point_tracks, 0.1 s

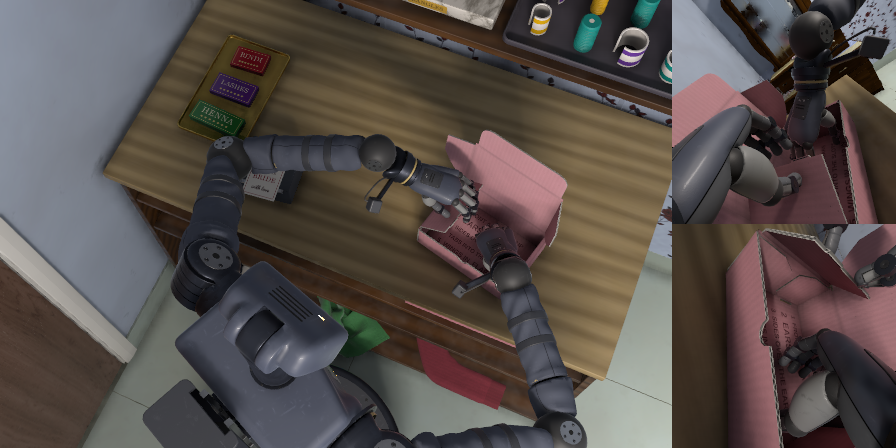R 334 72 1832, 23 30 93, -29 -89 36, 54, tips 15 12 124, 21 82 126, 4 80 125, -12 81 121, -28 83 110. L 246 -20 1747, 43 47 77, -83 -12 54, 30, tips 15 -25 124, 21 -70 126, 4 -70 125, -12 -70 122, -28 -73 109. Base. Camera 1749, -4 -38 -92
0: (486.8, 240.8, 1.720)
1: (496.3, 272.1, 1.818)
2: (484.2, 241.2, 1.845)
3: (0.015, 0.012, 0.124)
4: (0.021, 0.082, 0.126)
5: (0.004, 0.080, 0.125)
6: (-0.012, 0.081, 0.121)
7: (-0.028, 0.083, 0.110)
10: (435.1, 183.4, 1.654)
11: (443.8, 211.8, 1.760)
12: (466.0, 214.6, 1.733)
13: (0.015, -0.025, 0.124)
14: (0.021, -0.070, 0.126)
15: (0.004, -0.070, 0.125)
16: (-0.012, -0.070, 0.122)
17: (-0.028, -0.073, 0.109)
base: (0.000, 0.000, 0.000)

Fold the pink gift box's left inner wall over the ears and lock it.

0: (486.9, 244.7, 1.742)
1: (494.8, 273.1, 1.841)
2: (485.3, 248.7, 1.863)
3: (0.020, 0.025, 0.124)
4: (0.022, 0.082, 0.126)
5: (0.004, 0.081, 0.125)
10: (440.5, 185.5, 1.659)
11: (448.6, 213.8, 1.764)
12: (470.6, 216.7, 1.738)
13: (0.016, -0.025, 0.124)
17: (-0.027, -0.073, 0.109)
